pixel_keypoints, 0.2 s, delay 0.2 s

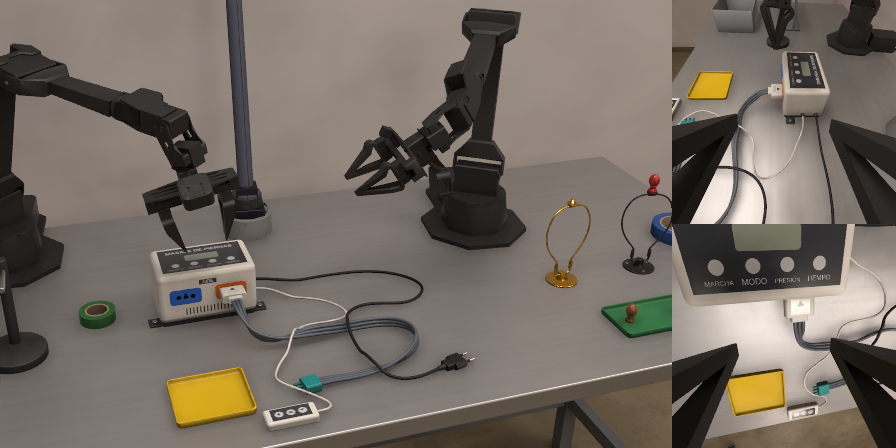R -213 26 1458, 18 88 43, 93 -29 21, 66. L 36 -69 1509, -83 56 5, -24 -44 86, 66. Camera 860, 1 -89 -45

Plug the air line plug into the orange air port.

done
